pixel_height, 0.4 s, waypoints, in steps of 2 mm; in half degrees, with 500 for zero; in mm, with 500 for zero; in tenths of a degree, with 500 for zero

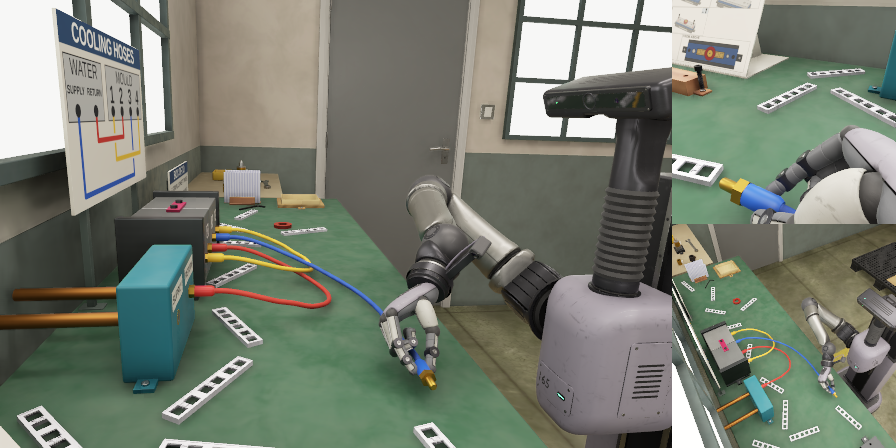R 112 291 509, 18 67 -72, -97 -2 -26, 4, tips 12 27 104, 14 49 105, 6 37 55, -9 35 49. Base. Camera 1184, 1 23 97, 100 -4 0

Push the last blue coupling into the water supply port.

R404316474499537500496t503513496i501488496m500501497r500501498 B500500500
